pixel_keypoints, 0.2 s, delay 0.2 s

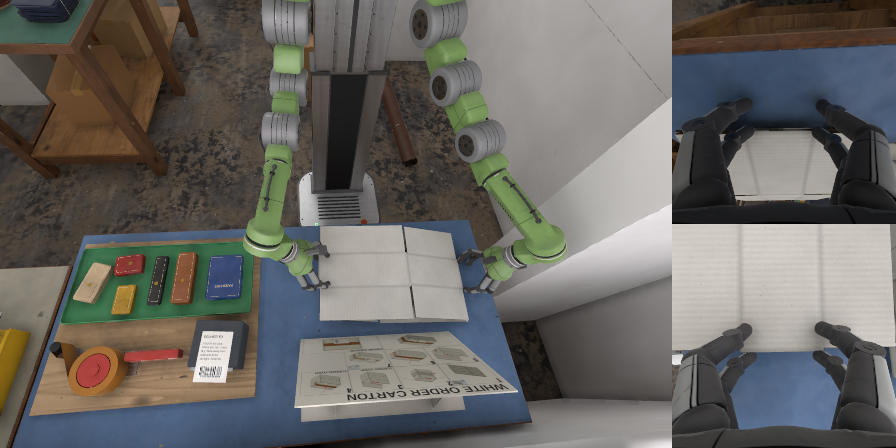R -43 131 889, 47 41 78, 3 88 -48, 69, tips 18 -43 147, 18 43 147, -18 43 146, -18 -43 147. L 407 158 953, -40 44 81, 0 88 -48, 70, tips 18 43 147, 18 -43 147, -18 -45 147, -18 43 147. Base. Camera 1713, 5 -47 -88

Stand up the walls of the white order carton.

R459542478487538477487587471t500499500i500500500m500499500r500500500 L661556502633597501626556501t500500499i500500499m500504500r500500500 B500500500
